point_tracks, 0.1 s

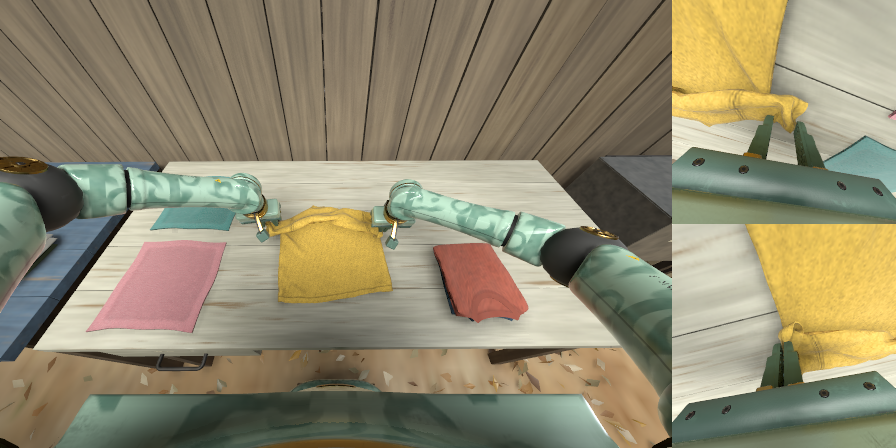R 148 12 705, -6 32 94, -100 -2 -6, 3. L -211 -4 706, 0 31 95, -99 13 -4, 30. Base. Head 0 52. Camera 1380, 0 -61 -79
0: (393.9, 213.1, 0.591)
1: (385.6, 227.0, 0.705)
2: (378.5, 226.9, 0.704)
10: (255.3, 207.4, 0.592)
11: (260.2, 222.8, 0.705)
12: (276.2, 220.8, 0.707)
base: (0.000, 0.000, 0.000)
head: (-0.001, 0.909)

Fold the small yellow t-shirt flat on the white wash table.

0: (400.8, 208.9, 0.596)
1: (387.0, 225.0, 0.707)
2: (381.0, 224.6, 0.704)
10: (251.8, 202.8, 0.578)
11: (257.2, 220.5, 0.689)
12: (273.5, 218.5, 0.692)
